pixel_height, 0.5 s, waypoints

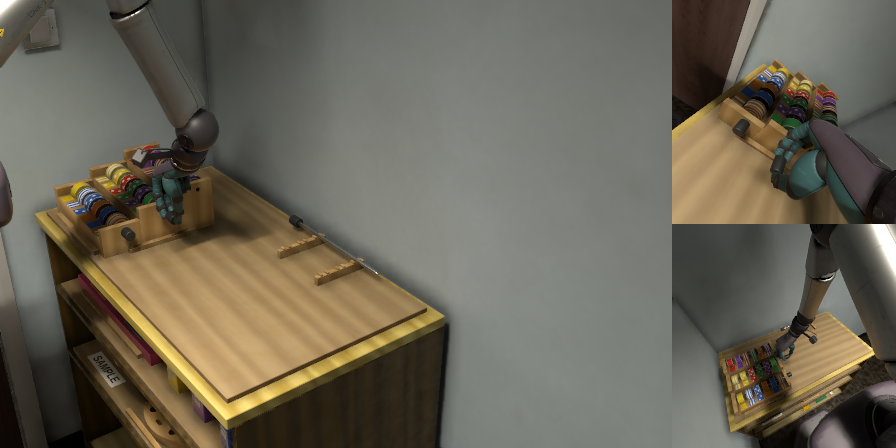R -323 699 1381, 0 100 0, -61 0 80, 20, tips 14 25 124, 24 60 125, 6 60 124, -10 43 56, -21 38 54. Base. Camera 784, 0 46 89, 100 0 0

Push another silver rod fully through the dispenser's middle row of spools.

R170210092523500518505t500496500i500503500m500503500r500500500l500500501 B500499500
